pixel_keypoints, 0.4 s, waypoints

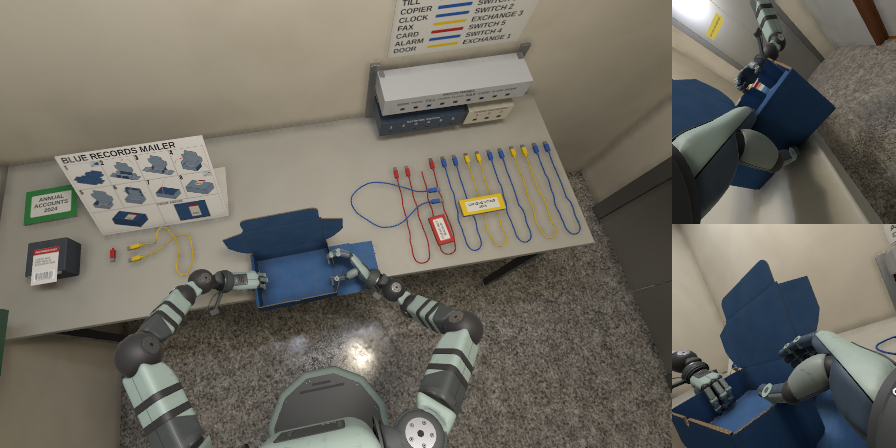R -14 132 1180, -99 15 5, -15 -99 1, 48, tips 15 11 105, 17 71 105, 4 71 105, -10 71 102. L -246 201 1230, 20 30 93, -96 25 12, 7, tips 13 -32 103, 18 -51 105, 3 -52 104, -10 -53 101. Base. Camera 2084, 0 -35 -94

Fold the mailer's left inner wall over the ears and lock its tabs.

R528556500491584500488547501t498498500i500499500m500500500r499502500 L404583487415594488426590487t500506500i500494500m500494500r500494500 B500500500
